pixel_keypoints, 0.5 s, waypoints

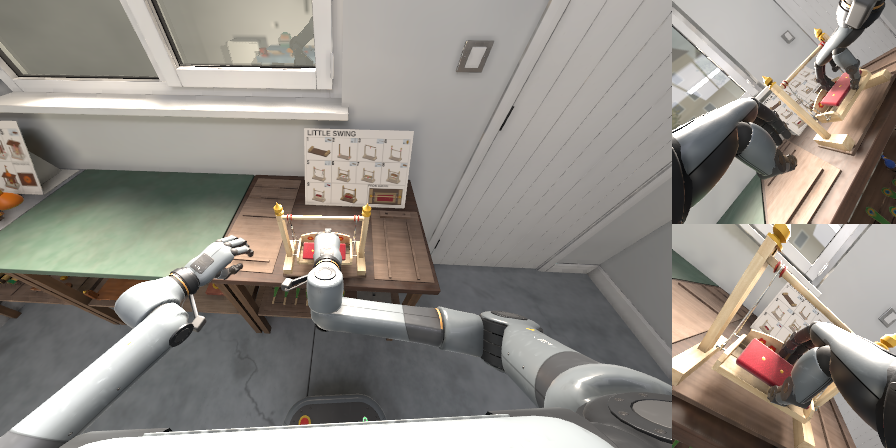R -34 80 671, 2 26 96, 2 -96 26, 48, tips 17 14 124, 26 78 125, 6 78 125, -13 42 57. L -254 97 608, 19 13 97, -49 87 -2, 26, tips 17 -26 123, 25 -68 125, 6 -68 125, -14 -68 121. Base. Camera 1417, 0 -67 -74

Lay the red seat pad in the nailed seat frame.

R485526520487550520488524514t501511499i500495500m500494499r500499500 L374553500401564500412538500t500501500i500500500m500500500r500500500 B500500500
